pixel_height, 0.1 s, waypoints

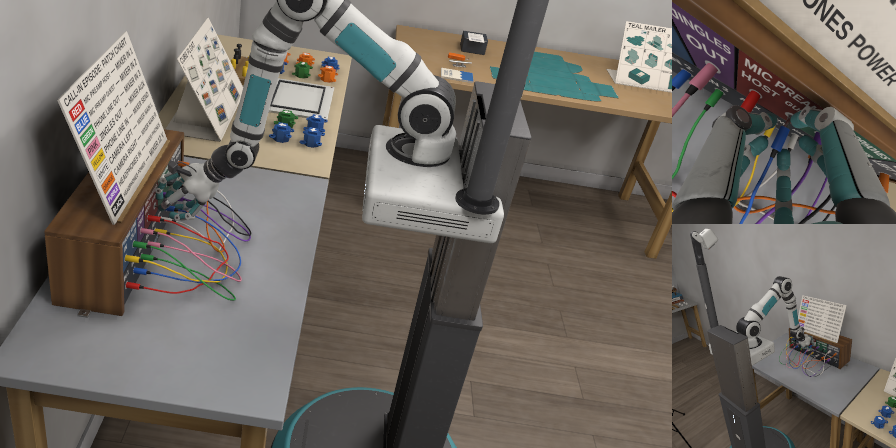R -281 1021 1562, -68 73 7, 33 22 92, 40, tips 0 -27 147, 26 -9 147, 16 22 147, -17 23 146, -27 -9 147. Camera 1169, 7 55 83, 99 -13 0

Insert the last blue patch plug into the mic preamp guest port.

R168202150500500500499t500500500i500500500m500500500r501499500l501500500
